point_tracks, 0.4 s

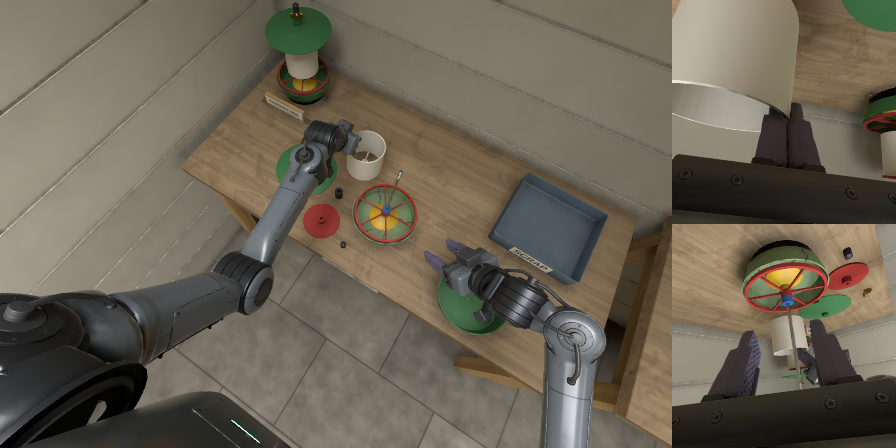R 239 64 697, -33 -32 89, -89 43 -17, 50. L 45 -248 884, 36 -25 90, -84 -50 20, 6. Base. Camera 907, 0 -36 -93
0: (478.7, 275.9, 0.591)
1: (452.1, 244.1, 0.703)
2: (426.8, 257.8, 0.691)
10: (336.1, 137.5, 0.776)
11: (346.9, 135.6, 0.887)
12: (354.5, 139.6, 0.882)
base: (0.000, 0.000, 0.000)

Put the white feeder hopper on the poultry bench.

0: (478.7, 275.7, 0.591)
1: (452.1, 243.9, 0.703)
2: (426.8, 257.6, 0.691)
10: (332.9, 150.6, 0.842)
11: (343.8, 147.4, 0.952)
12: (349.3, 150.2, 0.948)
